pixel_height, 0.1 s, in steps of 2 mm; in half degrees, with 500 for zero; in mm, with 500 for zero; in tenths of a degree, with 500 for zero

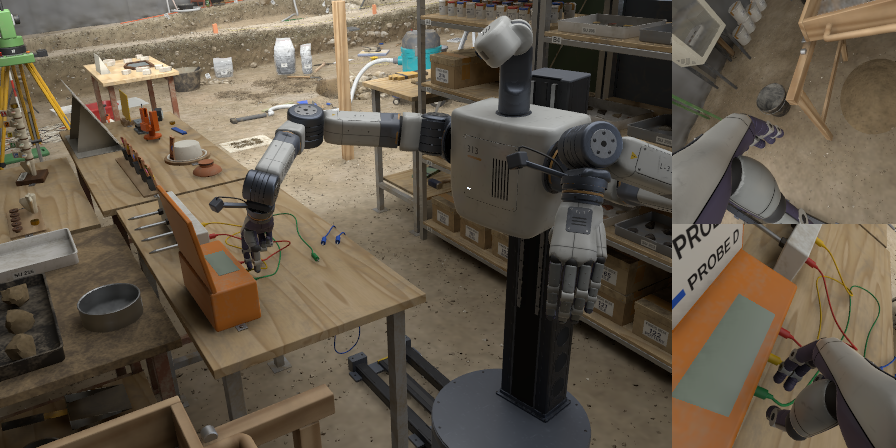R -244 720 1357, 3 97 -26, -36 25 90, 25, tips 15 27 125, 24 67 125, 6 67 125, -10 41 65, -22 40 59. L 306 526 856, -3 99 16, 31 -15 94, 96, tips 15 12 123, 21 -106 124, 4 -106 125, -13 -107 122, -28 -104 102. Base. Camera 1600, -3 42 91, 100 7 0

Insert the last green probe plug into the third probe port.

R265252452500500500501t500499500i500500500m500501499r500499500l500500500 B500500500
